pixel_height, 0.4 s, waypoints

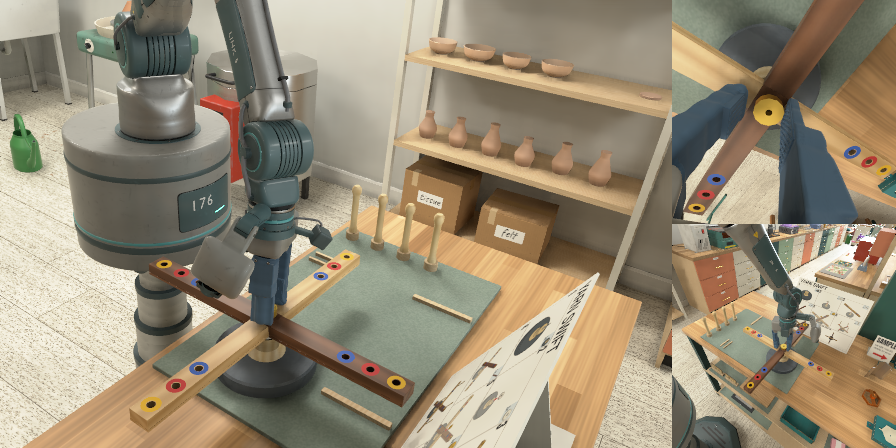R -65 540 693, -4 99 -10, -27 -10 -96, 38. Base. Camera 654, 4 48 87, 100 -8 0

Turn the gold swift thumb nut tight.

R272312113500398500500 B500500500
